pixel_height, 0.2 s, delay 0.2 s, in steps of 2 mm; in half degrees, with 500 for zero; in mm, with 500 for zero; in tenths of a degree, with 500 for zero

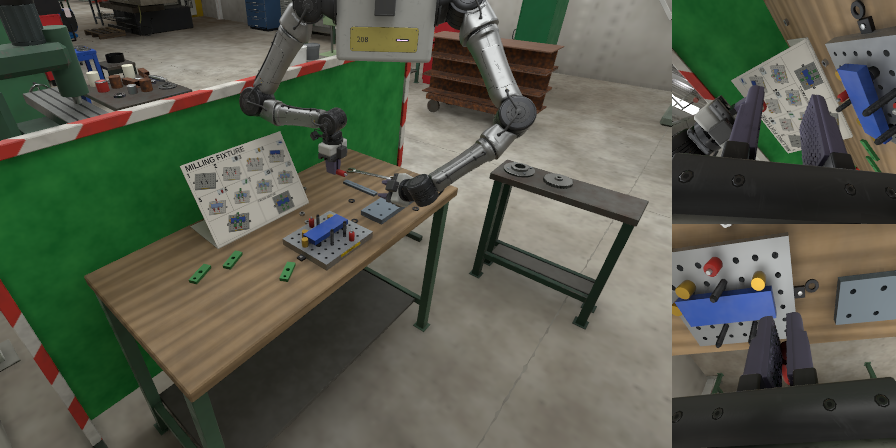R -14 643 1270, 0 100 0, 62 0 78, 9. L 161 665 1159, -51 42 75, -30 73 -61, 34. Base. Camera 1739, 0 57 82, 100 1 0

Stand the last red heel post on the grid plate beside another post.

R332168548500500500491 L375185541529480505500 B500500500
